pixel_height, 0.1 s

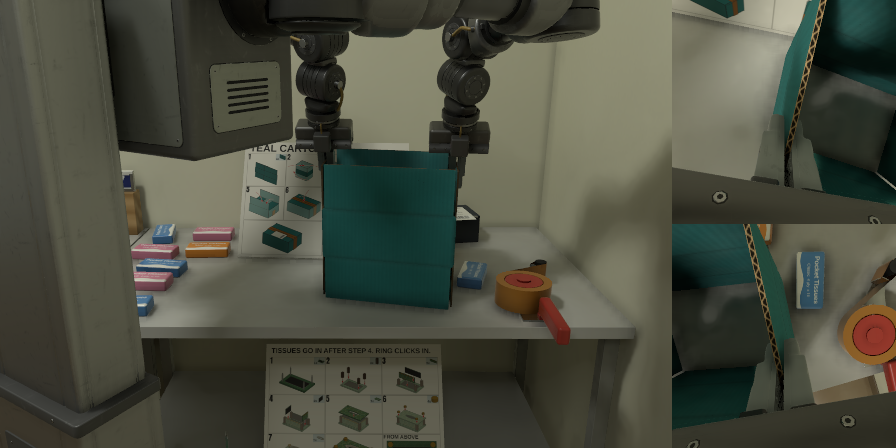R 236 272 1160, 4 96 29, 99 0 -13, 3. L -20 273 1225, 5 95 29, 99 -1 -13, 3. Base. Camera 517, 0 30 96, 100 1 0

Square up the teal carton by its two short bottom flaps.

R453183245500471500497 L329173244500471500497 B500500500
